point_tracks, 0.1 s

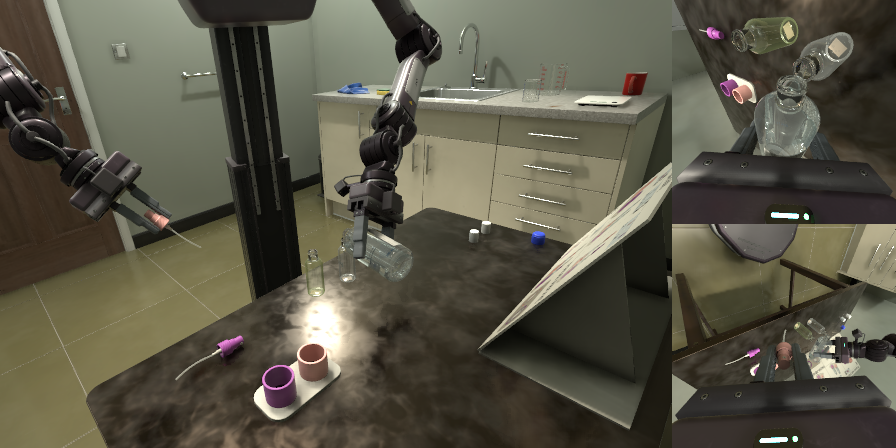R -312 -6 676, 73 59 34, 48 -80 36, 21. L 66 57 688, -10 96 -27, 67 27 69, 63. Base. Camera 436, -6 -91 -42
0: (93.0, 176.4, 0.635)
1: (149.6, 229.2, 0.668)
2: (164.9, 210.4, 0.683)
10: (376.8, 192.4, 0.720)
11: (385.4, 259.8, 0.716)
12: (357.0, 250.0, 0.659)
base: (0.000, 0.000, 0.000)

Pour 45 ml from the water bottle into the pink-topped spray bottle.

0: (93.0, 176.4, 0.635)
1: (151.3, 227.1, 0.670)
2: (163.3, 212.4, 0.682)
10: (376.8, 192.1, 0.720)
11: (383.8, 259.1, 0.712)
12: (358.8, 250.4, 0.662)
